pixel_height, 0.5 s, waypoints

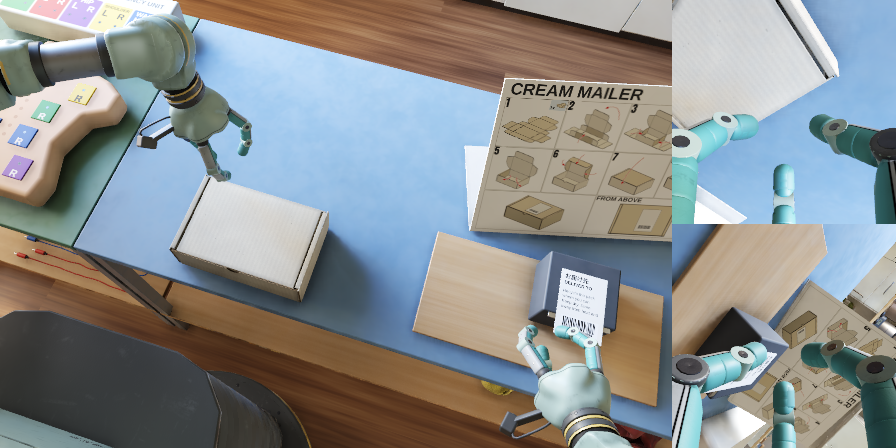R 315 769 150, 4 61 79, -2 -79 61, 32, tips 0 -24 147, 20 12 146, -21 12 146. L -184 774 460, 21 97 -15, -87 26 41, 46, tips 0 31 146, 27 -16 146, -27 -16 146. Base. Camera 921, 1 92 40, 100 -1 0

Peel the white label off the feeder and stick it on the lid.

R576355100525532500501t500500500i500500500m500500500 L228154153492543520499t500500500i500500500m500500500 B500500500
